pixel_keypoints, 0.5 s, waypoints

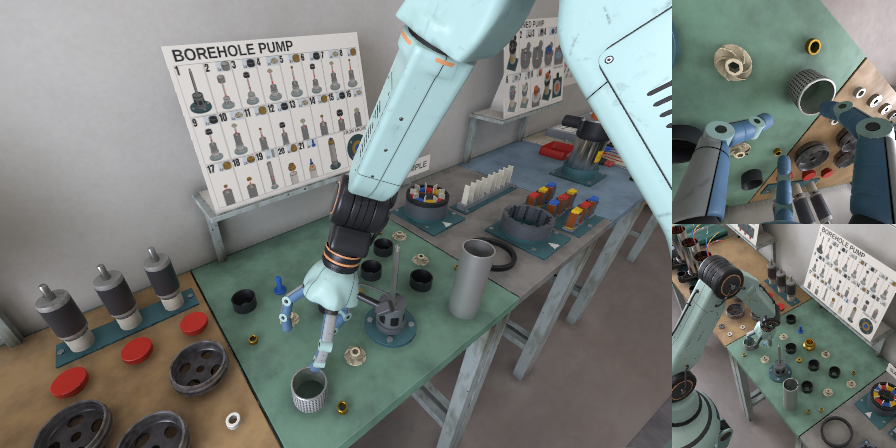R -36 197 557, -28 90 34, -77 0 -64, 69, tips 0 -23 147, 45 26 147, -45 26 147. Base. Camera 1336, -3 -84 -55

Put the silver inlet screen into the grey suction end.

R497574477499655483455677468t500500500i500500499m500500499 B500500500
